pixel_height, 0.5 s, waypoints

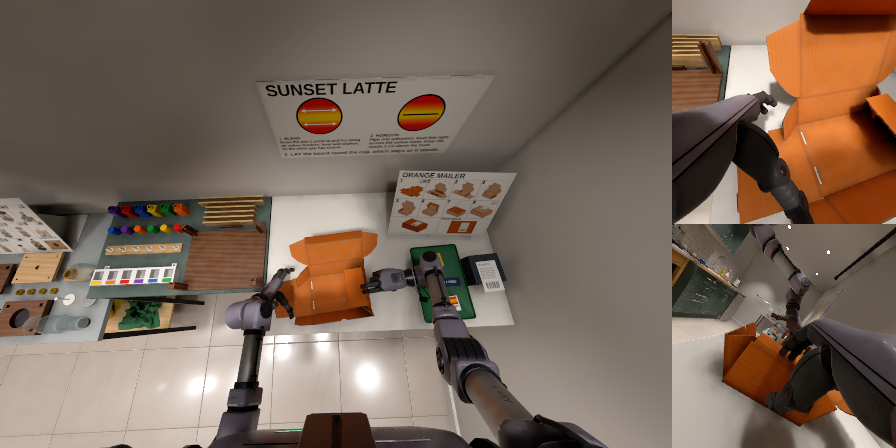R 134 912 90, -60 80 -7, -79 -60 -12, 59, tips 15 11 124, 24 84 125, 5 87 125, -11 40 66, -27 38 59. L -158 891 71, 59 79 -16, 14 -29 -95, 96, tips 15 37 107, 29 -133 104, 5 -133 105, -19 -133 102, -45 -125 81. Base. Camera 976, 0 93 36, 100 0 0

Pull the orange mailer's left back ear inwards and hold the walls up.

R372289052500501494484t500500500i498479497m500467491r500500499l500500500 L302298067511492480500t500500499i500500500m500501500r500500500l500500500
